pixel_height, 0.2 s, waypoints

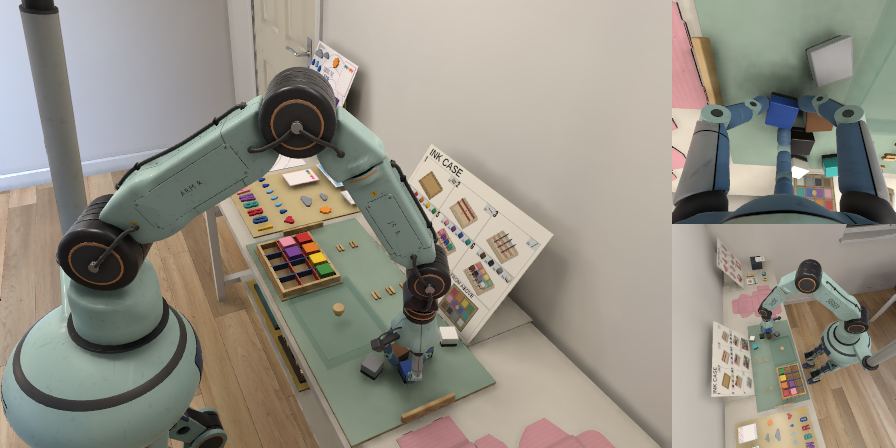R 175 797 624, 0 100 0, -5 0 100, 40, tips 0 -28 147, 24 14 147, -25 14 147. Base. Camera 836, 2 59 81, 100 -4 0

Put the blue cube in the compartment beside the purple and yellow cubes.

R407364038500500500484t500503499i496498499m503498499 B500500500
